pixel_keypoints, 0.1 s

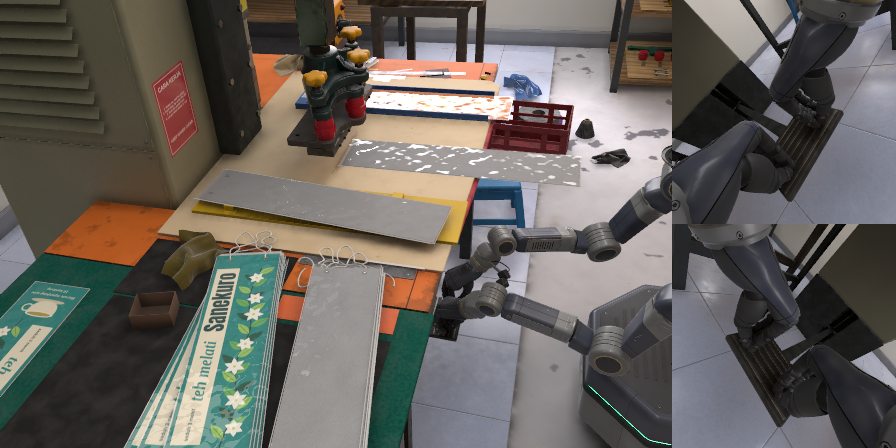R 351 235 1879, 0 81 58, -98 10 -14, 0, tips 14 45 123, 21 51 126, 5 49 125, -13 51 122, -27 53 109. L 324 287 1811, 3 76 65, 70 45 -55, 0, tips 14 -43 124, 22 -49 125, 4 -49 125, -12 -50 122, -28 -53 109. Base. Camera 1580, -9 -80 -59

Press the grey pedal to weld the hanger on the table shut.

R629551483626598484619600484t502510496i499493497m500499499r500502500l499502500 L623596472620640477614634476t502498499i499500500m500497500r500497500l500497500 B500500500
